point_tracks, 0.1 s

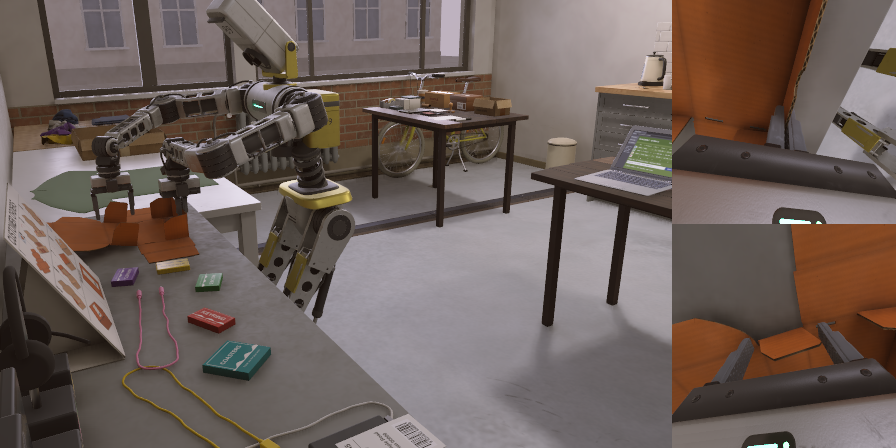R -686 -34 1826, 2 95 31, 90 -16 41, 90. L -456 -18 1751, 2 95 32, 89 -16 42, 3. Base. Camera 563, -2 -95 -31
0: (108.7, 174.5, 1.788)
1: (95.3, 214.8, 1.803)
2: (132.7, 209.5, 1.848)
10: (177.7, 177.7, 1.713)
11: (185.7, 216.3, 1.755)
12: (178.1, 217.5, 1.746)
base: (0.000, 0.000, 0.000)

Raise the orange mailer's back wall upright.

0: (108.4, 174.7, 1.788)
1: (95.1, 215.1, 1.803)
2: (132.5, 209.7, 1.848)
10: (177.6, 180.7, 1.715)
11: (185.4, 219.3, 1.757)
12: (178.8, 220.4, 1.748)
